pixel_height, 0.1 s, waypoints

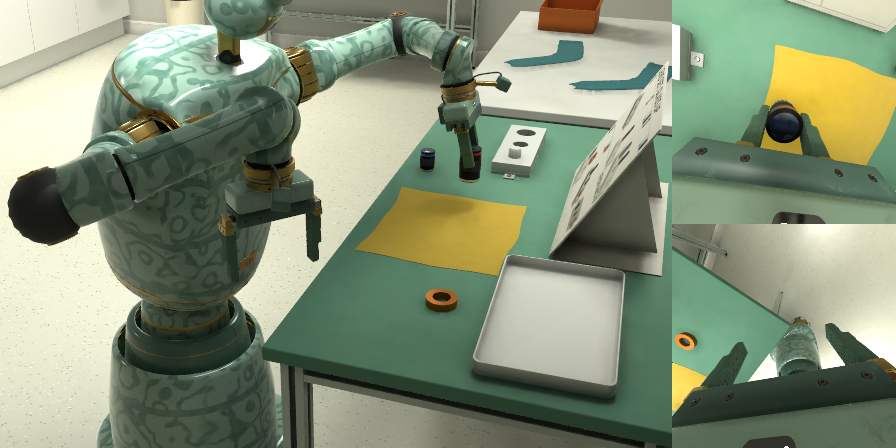R -89 586 1065, 1 100 0, -89 1 -46, 110. L 264 650 1604, 22 97 -10, -35 -2 -94, 41. Base. Camera 756, 0 44 90, 100 0 0

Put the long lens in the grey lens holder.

R272261169 L489140106503499501460 B500500500
